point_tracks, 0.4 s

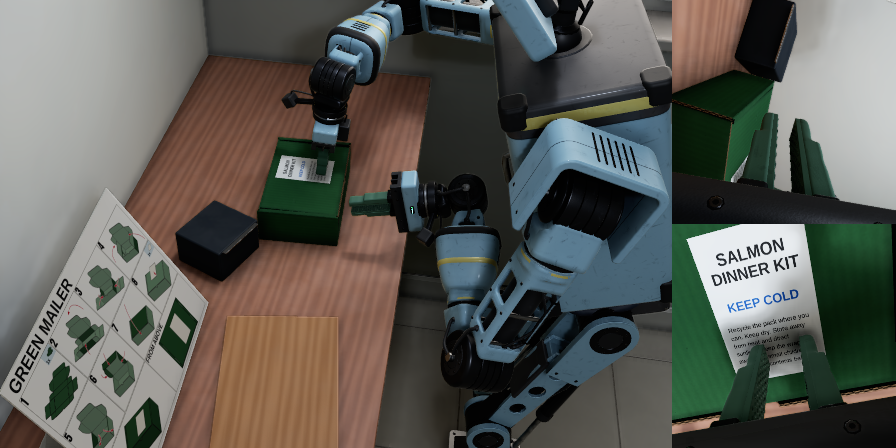R -28 -125 1713, -11 74 67, 12 -65 75, 26. L 39 -34 1548, -97 7 22, -20 -75 -64, 12. Base. Camera 1982, 2 -74 -67
0: (327.5, 115.7, 1.633)
1: (320.1, 169.8, 1.696)
2: (323.0, 156.6, 1.730)
10: (419.2, 200.0, 1.521)
11: (354.4, 198.3, 1.538)
12: (357.4, 211.1, 1.558)
base: (0.000, 0.000, 0.000)

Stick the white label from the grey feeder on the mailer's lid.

0: (327.8, 102.9, 1.612)
1: (320.2, 158.2, 1.675)
2: (323.1, 145.2, 1.709)
10: (419.0, 199.8, 1.521)
11: (354.2, 198.0, 1.537)
12: (357.2, 210.9, 1.558)
